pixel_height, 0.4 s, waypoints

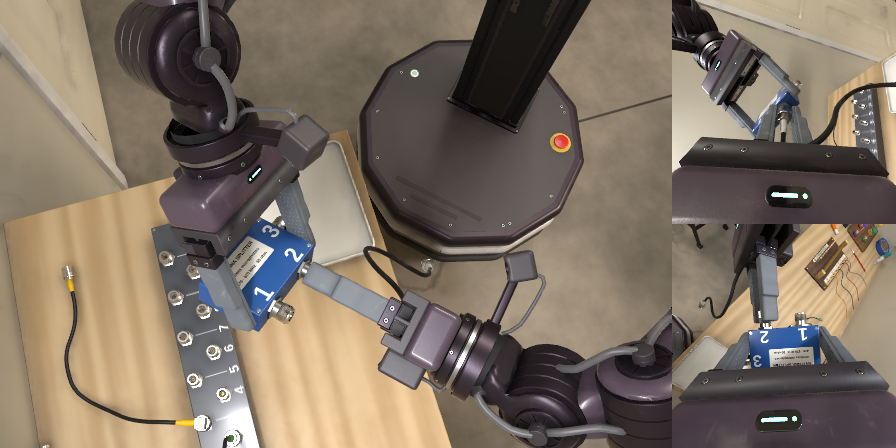R -52 566 128, 25 78 -57, -47 -42 -78, 89. L -10 579 125, -87 8 48, 15 98 11, 19. Camera 895, 0 96 29, 100 0 0

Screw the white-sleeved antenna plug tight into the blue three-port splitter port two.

R271273330500500500481 L321279317405509552481
